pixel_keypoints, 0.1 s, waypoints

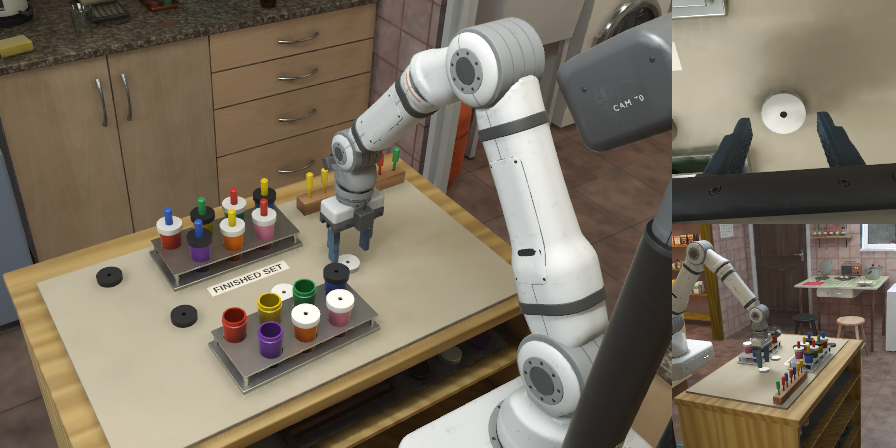R 25 47 1361, -5 79 61, 82 -31 47, 60. Base. Camera 1815, 5 -79 -61

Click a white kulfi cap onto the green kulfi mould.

R515460500495547501529526500 B500500500
